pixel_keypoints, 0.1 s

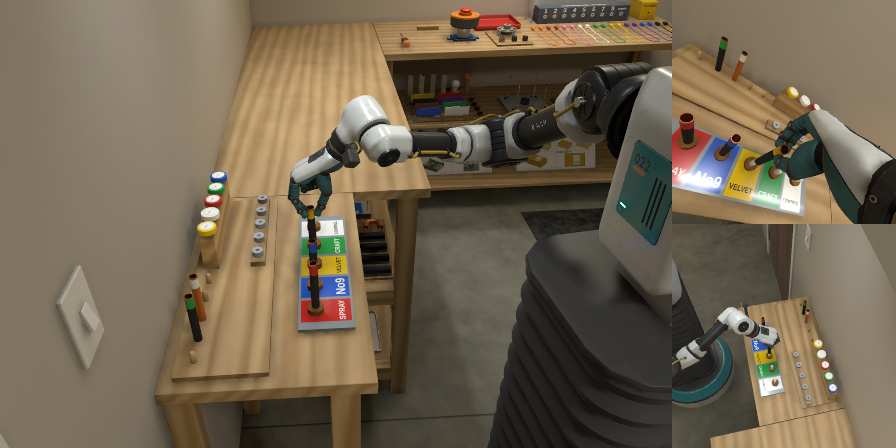R -49 -28 1140, 1 82 58, -100 -5 9, 8, tips 15 36 124, 24 60 125, 6 58 124, -10 42 56, -22 42 51. Base. Camera 784, -3 -82 -57

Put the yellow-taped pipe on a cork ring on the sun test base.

R473400500480478500470478499t501508498i499495498m500497499r500500501l500500500 B500500500
